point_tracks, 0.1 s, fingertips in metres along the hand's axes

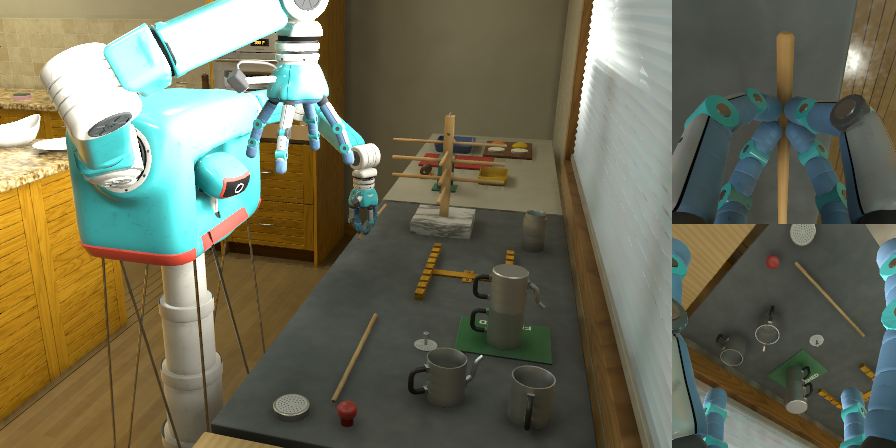R -53 -100 895, 0 94 33, 28 -32 91, 126, tips 0 -73 123, 72 0 123, 0 72 123, -72 0 123. L 78 16 1802, 0 95 33, -88 16 -45, 8, tips 0 10 122, 11 0 122, 0 -11 122, -11 0 123. Base. Camera 664, 0 -94 -33
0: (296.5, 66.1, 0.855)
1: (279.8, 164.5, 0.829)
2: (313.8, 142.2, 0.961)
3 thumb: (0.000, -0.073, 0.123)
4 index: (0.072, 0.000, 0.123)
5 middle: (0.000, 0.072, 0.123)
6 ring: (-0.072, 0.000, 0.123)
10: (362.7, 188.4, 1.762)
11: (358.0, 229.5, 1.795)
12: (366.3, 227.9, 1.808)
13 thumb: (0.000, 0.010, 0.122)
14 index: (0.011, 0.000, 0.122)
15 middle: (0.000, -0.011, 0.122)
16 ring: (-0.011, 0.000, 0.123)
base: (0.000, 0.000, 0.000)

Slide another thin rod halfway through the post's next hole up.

0: (296.6, 66.2, 0.855)
1: (279.9, 164.5, 0.829)
2: (313.8, 142.3, 0.962)
10: (362.9, 173.1, 1.747)
11: (359.3, 214.6, 1.782)
12: (365.3, 213.6, 1.791)
13 thumb: (0.000, 0.003, 0.118)
14 index: (0.000, 0.000, 0.117)
15 middle: (0.000, 0.000, 0.116)
16 ring: (0.000, 0.000, 0.116)
